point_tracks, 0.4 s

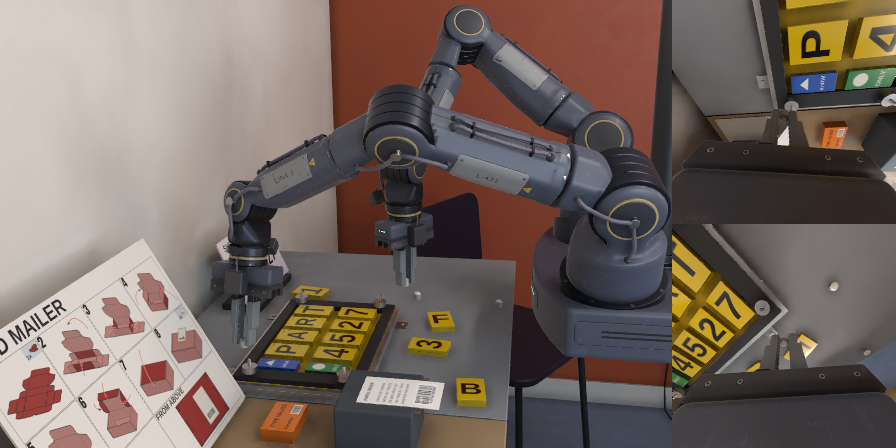R 134 104 1500, 4 96 28, 78 -21 59, 13. L -151 186 1276, -6 99 8, 91 9 -40, 13. Base. Camera 1413, -4 -96 -28
0: (403.2, 217.3, 1.466)
1: (398.0, 279.0, 1.490)
2: (410.3, 274.8, 1.509)
10: (246.9, 263.6, 1.267)
11: (251.7, 337.2, 1.270)
12: (234.6, 334.3, 1.283)
base: (0.000, 0.000, 0.000)

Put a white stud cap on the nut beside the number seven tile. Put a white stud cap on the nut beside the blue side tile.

0: (377.2, 223.5, 1.480)
1: (374.9, 283.7, 1.509)
2: (382.6, 281.1, 1.520)
10: (249.1, 272.8, 1.258)
11: (253.4, 346.3, 1.263)
12: (242.0, 345.2, 1.269)
